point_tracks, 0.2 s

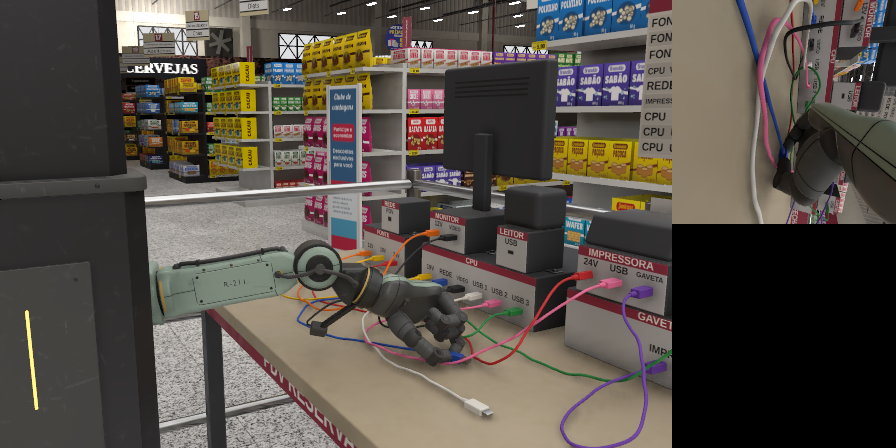R 186 207 955, 64 68 -36, 63 -20 75, 1, tips 21 41 128, 25 69 131, 8 52 80, -13 49 72. Base. Camera 382, -1 -98 -18
0: (402.8, 300.5, 0.998)
1: (452.2, 359.4, 0.947)
2: (458.7, 354.4, 0.963)
3: (0.021, 0.041, 0.128)
4: (0.025, 0.069, 0.131)
5: (0.008, 0.052, 0.080)
6: (-0.013, 0.049, 0.072)
base: (0.000, 0.000, 0.000)

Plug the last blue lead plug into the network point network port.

0: (401.2, 288.1, 1.000)
1: (450.3, 346.2, 0.950)
2: (456.6, 341.8, 0.965)
3: (0.025, 0.061, 0.117)
4: (0.028, 0.049, 0.118)
5: (0.008, 0.052, 0.077)
6: (-0.013, 0.049, 0.069)
